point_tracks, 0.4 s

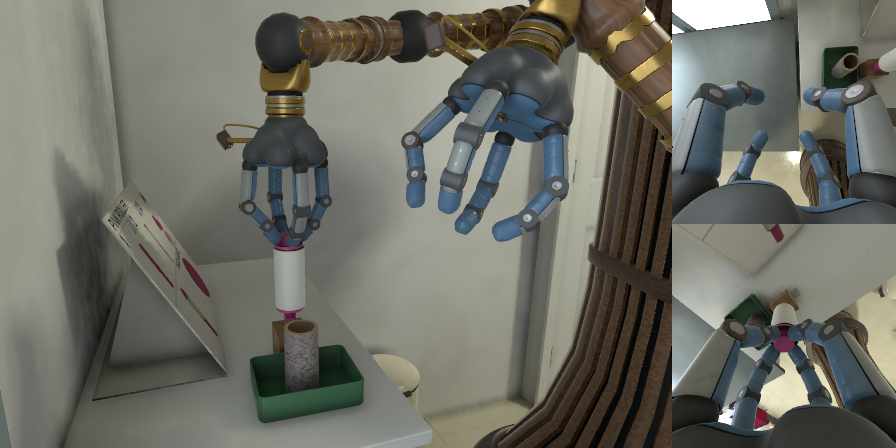R -76 14 705, 0 97 23, 90 -10 42, 24, tips 0 -22 178, 22 0 178, 1 22 178, -21 0 178. L 134 -17 478, -42 91 -3, -81 -36 47, 78, tips 0 49 179, 48 0 179, 0 -49 178, -49 0 179. Camera 394, 0 -97 -23
0: (285.5, 155.8, 0.677)
1: (274.0, 233.2, 0.696)
2: (300.0, 230.3, 0.714)
3: (0.000, -0.022, 0.178)
4: (0.022, 0.000, 0.178)
5: (0.001, 0.022, 0.178)
6: (-0.021, 0.000, 0.178)
10: (504.1, 107.8, 0.482)
11: (418.1, 192.7, 0.501)
12: (503.4, 223.9, 0.455)
13: (0.000, 0.049, 0.179)
14: (0.048, 0.000, 0.179)
15: (0.000, -0.049, 0.178)
16: (-0.049, 0.000, 0.179)

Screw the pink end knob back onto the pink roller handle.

0: (285.1, 155.5, 0.677)
1: (277.7, 231.8, 0.702)
2: (295.8, 230.9, 0.707)
3: (0.000, -0.010, 0.171)
4: (0.005, 0.000, 0.168)
5: (0.000, 0.004, 0.168)
6: (-0.004, 0.000, 0.168)
10: (504.1, 107.7, 0.482)
11: (417.9, 192.5, 0.501)
12: (503.4, 223.8, 0.455)
14: (0.049, 0.000, 0.179)
